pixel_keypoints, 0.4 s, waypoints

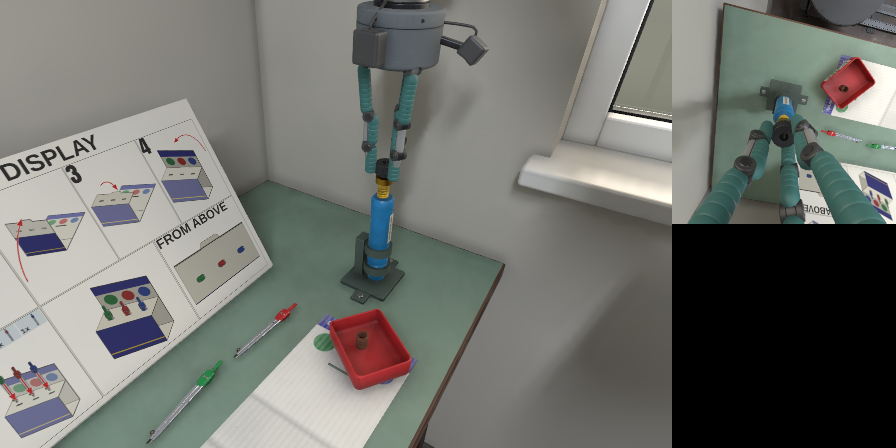R 70 -83 595, -2 83 56, 37 53 -76, 26. Base. Camera 1258, 2 -83 -56

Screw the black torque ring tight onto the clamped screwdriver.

R556279502554403495543418509 B500500500
